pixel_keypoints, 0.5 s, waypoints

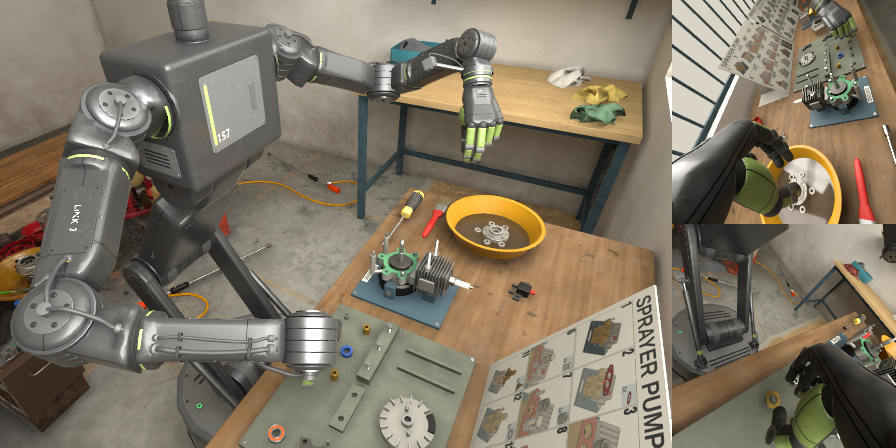R -46 237 723, 1 80 60, -1 -60 80, 20, tips 17 23 107, 17 71 108, 6 44 74, -10 40 66, -22 39 59. L 290 -158 943, 3 81 59, 0 -59 81, 26, tips 15 -26 124, 23 -67 125, 6 -67 125, -10 -40 66, -21 -39 60. Base. Camera 1476, -2 -80 -60

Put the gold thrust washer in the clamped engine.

R469651519t500500500i500500500m500500500r500500500l500500500 L638312500627384503632400497t500501501i500500500m500499500r500500499l500500500 B500500500
